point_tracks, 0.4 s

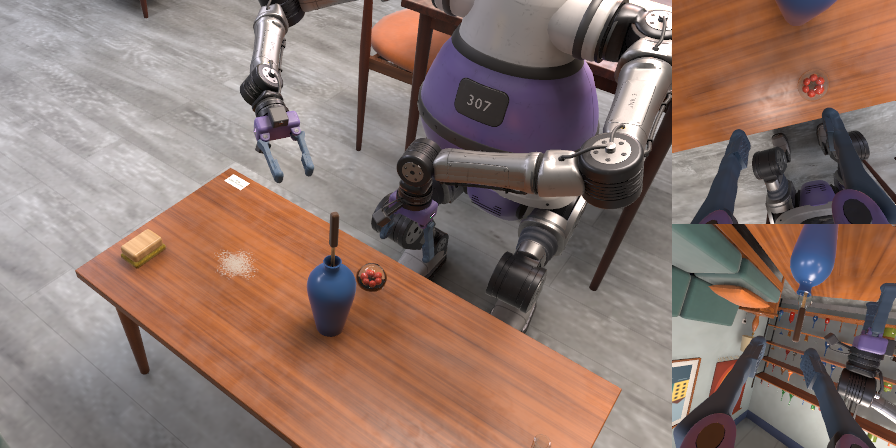R -83 -104 1205, 34 86 -39, 93 -23 29, 45. L 146 39 1286, -4 73 69, -78 -45 43, 90. Camera 1080, 3 -73 -69
0: (273.4, 119.6, 1.252)
1: (275.9, 172.6, 1.195)
2: (307.9, 165.6, 1.214)
10: (413.0, 198.1, 1.204)
11: (384.1, 230.1, 1.310)
12: (428.5, 254.6, 1.262)

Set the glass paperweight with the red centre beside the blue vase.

0: (273.4, 119.6, 1.252)
1: (275.8, 172.6, 1.195)
2: (307.9, 165.6, 1.214)
10: (417.2, 197.5, 1.196)
11: (388.1, 229.8, 1.302)
12: (433.1, 254.3, 1.255)
